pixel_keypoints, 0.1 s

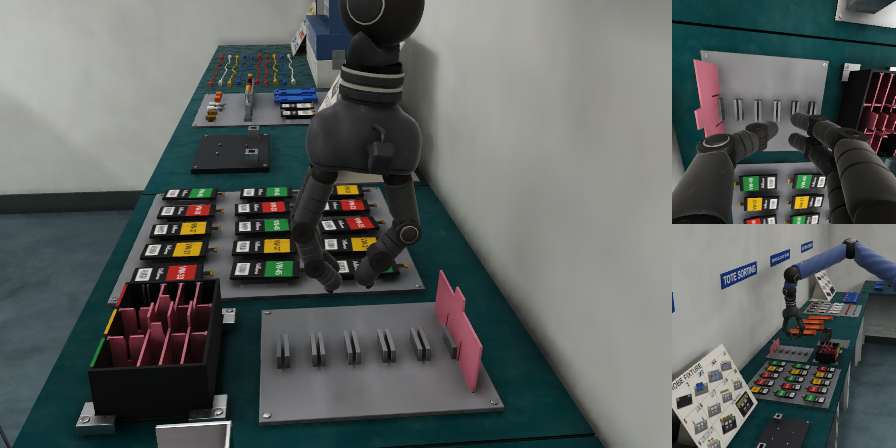R 13 45 688, -11 92 38, -99 -6 -12, 14, tips 0 -19 177, 15 18 178, -15 17 178. Camera 416, 0 -92 -39

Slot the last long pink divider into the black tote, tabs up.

R577398509574561508547560509t500500500i500500500m500500500
